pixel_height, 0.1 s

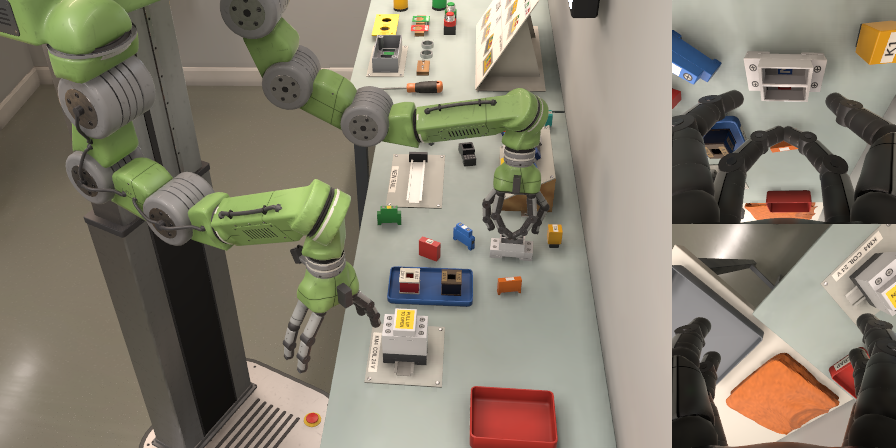R -69 949 921, 0 100 0, 79 0 61, 126, tips 18 -74 147, 18 74 147, -18 74 147, -18 -74 147. L 293 1065 1311, -5 97 -22, 97 0 -22, 73, tips 18 45 146, 18 -44 147, -18 -4 146, -18 5 146. Base. Camera 1142, -4 62 79, 100 7 0

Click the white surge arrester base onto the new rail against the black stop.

R332335193i500500500r500500500 L512230075495499501501t500501500i500500500m500539470r500461469 B500500500
